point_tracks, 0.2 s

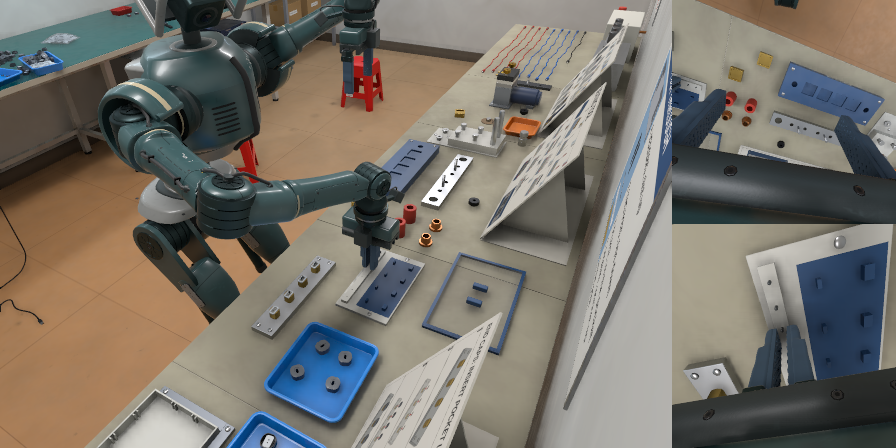R 74 83 1044, 3 79 61, 86 29 -42, 8. L 53 -337 1113, 3 80 60, 39 -56 73, 110. Base. Camera 725, -3 -80 -60
0: (369.7, 217.0, 0.971)
1: (363.4, 259.1, 1.050)
2: (374.8, 263.3, 1.038)
10: (357.6, 23.9, 1.041)
11: (367.5, 68.8, 1.161)
12: (347.4, 88.1, 1.066)
base: (0.000, 0.000, 0.000)

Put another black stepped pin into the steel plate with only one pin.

0: (370.1, 217.3, 0.971)
1: (364.1, 259.3, 1.049)
2: (374.3, 263.1, 1.039)
10: (357.5, 23.9, 1.041)
11: (367.4, 68.8, 1.160)
12: (347.3, 88.0, 1.066)
